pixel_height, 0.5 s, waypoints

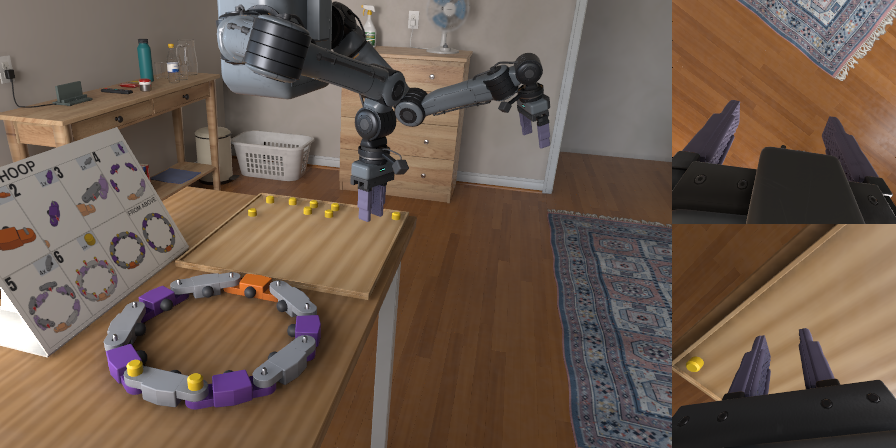R 90 479 1167, 0 100 0, -69 0 -73, 34. L 590 403 1590, 31 94 17, 18 11 -98, 94. Base. Camera 561, 1 40 92, 100 -2 0

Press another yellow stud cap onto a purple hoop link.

R396196068500500500500 L534135159 B500500500
